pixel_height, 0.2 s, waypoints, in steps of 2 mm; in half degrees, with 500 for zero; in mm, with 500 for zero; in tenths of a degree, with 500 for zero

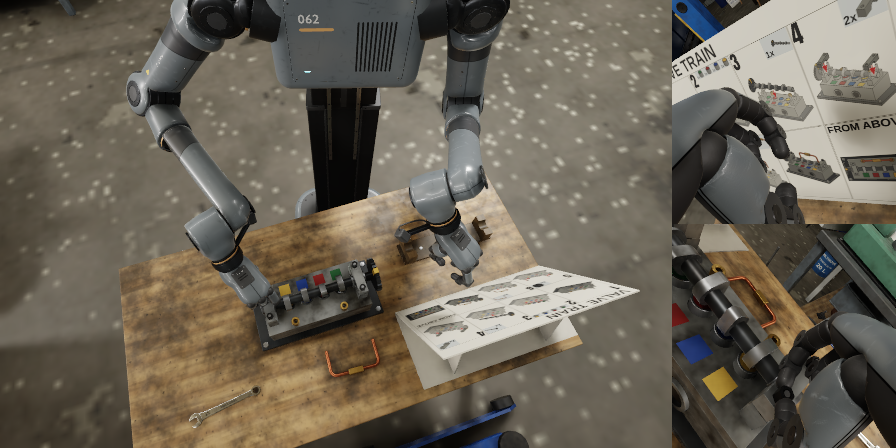R -172 889 245, 1 100 -1, 63 -2 -78, 0, tips 17 34 107, 25 58 110, 6 45 64, -13 42 56. L 244 825 283, 1 100 -3, -76 2 65, 11, tips 17 -27 108, 26 -65 109, 6 -44 75, -13 -40 67. Base. Camera 1819, 0 90 43, 100 0 0

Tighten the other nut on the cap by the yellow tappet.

R262293465500535501499t503519489i498480485m500499501r500500501 L447269497500500500501t500501500i500500500m500500499r500500500 B500500500
